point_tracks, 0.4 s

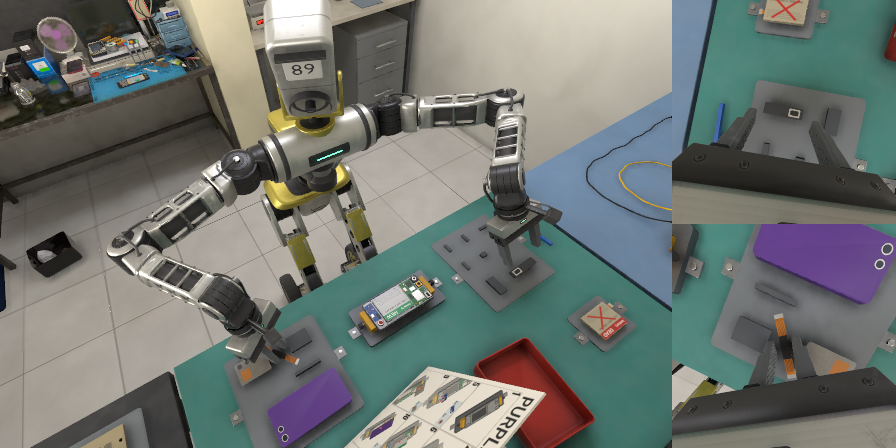R -126 274 747, 37 68 63, -37 73 -58, 23. L 436 65 814, 43 75 50, -83 55 -12, 74. Base. Camera 763, -7 -64 -76
0: (247.3, 322.2, 0.671)
1: (281.1, 340.9, 0.759)
2: (271.8, 359.8, 0.734)
10: (512.1, 211.3, 0.753)
11: (505.3, 261.8, 0.808)
12: (535.8, 239.4, 0.819)
base: (0.000, 0.000, 0.000)

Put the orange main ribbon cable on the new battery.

0: (248.8, 323.8, 0.675)
1: (282.3, 342.2, 0.763)
2: (273.1, 361.1, 0.738)
10: (512.1, 211.3, 0.753)
11: (505.3, 261.8, 0.808)
12: (535.8, 239.3, 0.819)
